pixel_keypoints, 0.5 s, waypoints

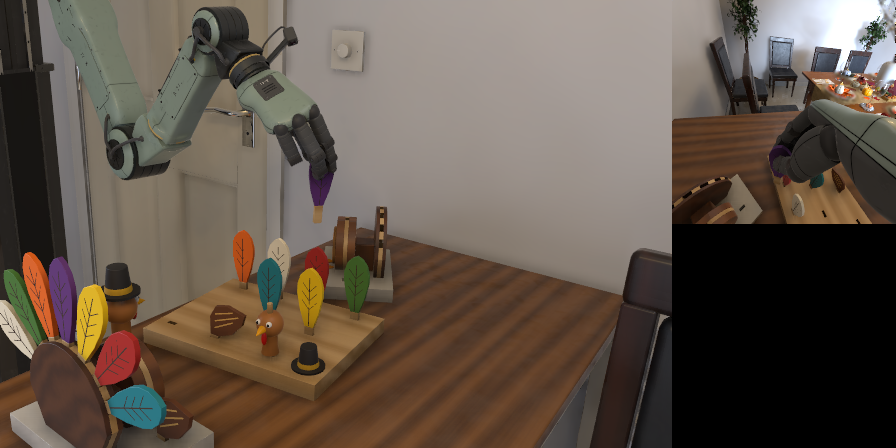R -23 -92 998, 40 80 44, 40 28 -87, 1, tips 19 43 148, 31 63 150, 8 62 150, -13 51 67. Camera 477, 4 -95 -32

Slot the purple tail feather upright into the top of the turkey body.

R506291540519384557528386567t502518493i498492497m499491496r500500500
